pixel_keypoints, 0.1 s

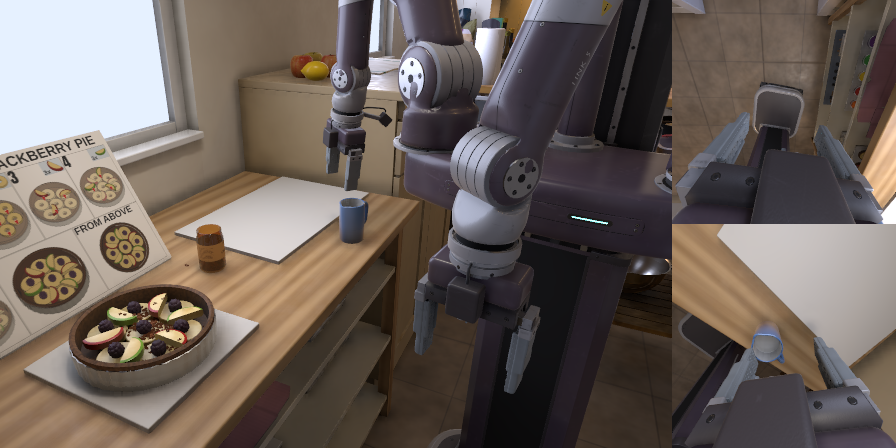R 12 -108 1079, -8 85 52, -45 -49 75, 82. L 147 150 536, 0 91 42, -81 -25 53, 94. Base. Camera 502, 0 -91 -42

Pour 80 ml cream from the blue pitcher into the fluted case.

R516362510527451501502430501 L643557501583669500680728500 B500500500
